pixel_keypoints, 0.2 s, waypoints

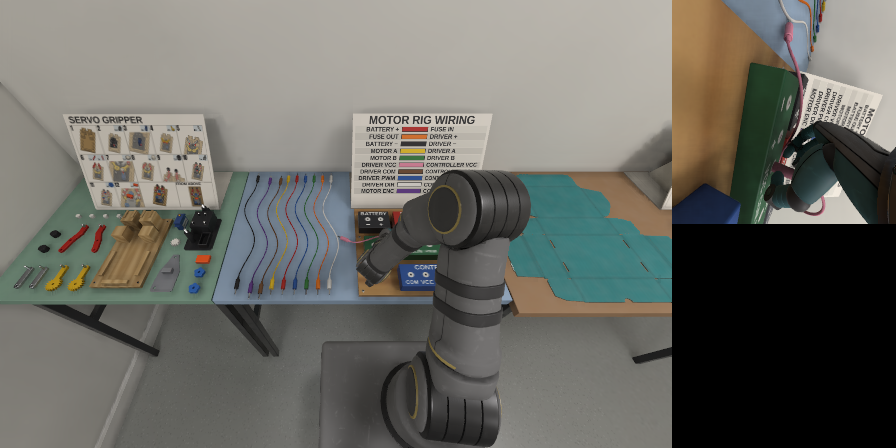R 191 54 784, 77 18 61, -29 -76 59, 12, tips 14 22 90, 14 56 91, 6 36 58. Base. Head 0 52. Camera 702, 0 -62 -79

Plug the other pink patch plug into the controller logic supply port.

R531509466564529465558512472t500500500i500501500m500501503 B500500500
